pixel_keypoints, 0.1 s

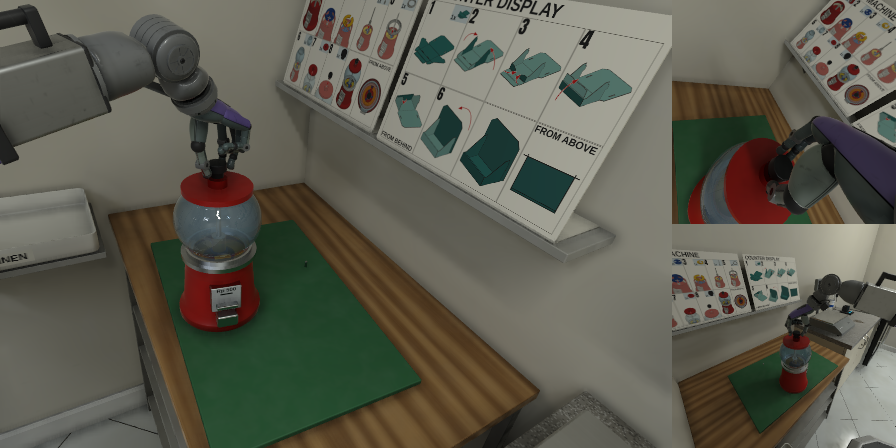R -204 -101 747, -11 86 50, 43 -42 80, 36, tips 15 22 122, 24 73 123, 6 73 123, -9 32 79, -18 33 70. Base. Camera 646, 12 -85 -51

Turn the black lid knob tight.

R380306500377421499385401503t500500500m500499500r500500499l500500501 B500500500
